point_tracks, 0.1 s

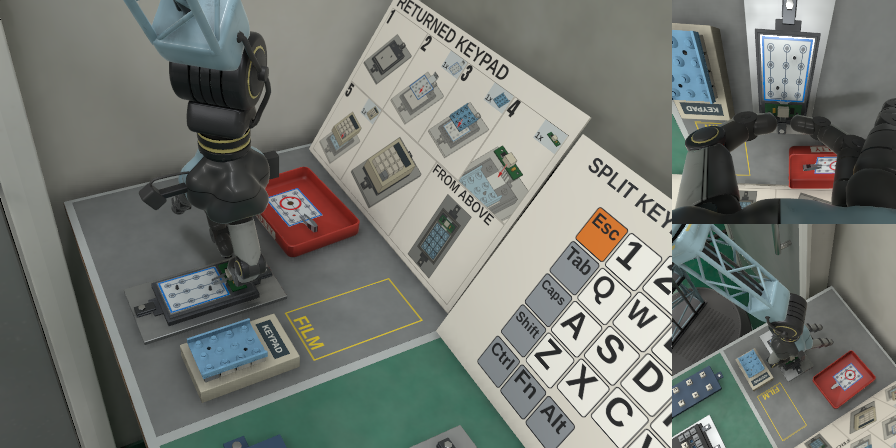R -135 49 899, -5 77 64, -46 -58 67, 16, tips 0 -21 158, 30 124 157, 0 18 160, -30 124 158. Camera 661, 5 -77 -64
0: (226.3, 186.1, 0.823)
1: (236.1, 269.1, 0.887)
2: (226.0, 251.9, 0.911)
3: (0.000, -0.021, 0.158)
4: (0.030, 0.124, 0.157)
5: (0.000, 0.018, 0.160)
6: (-0.030, 0.124, 0.158)

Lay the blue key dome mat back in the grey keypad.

0: (225.5, 169.6, 0.808)
1: (235.4, 255.3, 0.872)
2: (225.1, 238.1, 0.896)
4: (0.030, 0.125, 0.157)
5: (0.000, 0.019, 0.160)
6: (-0.030, 0.124, 0.157)
